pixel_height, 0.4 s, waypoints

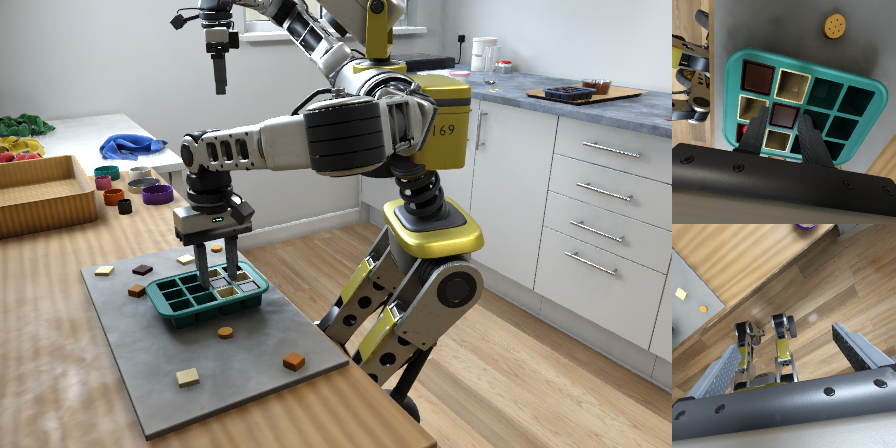R -255 183 1264, 0 100 0, -16 0 99, 110. L -195 423 812, 0 100 0, -85 0 -52, 36. Base. Camera 480, 0 38 93, 100 1 0

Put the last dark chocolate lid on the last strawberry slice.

L212266070500493500500
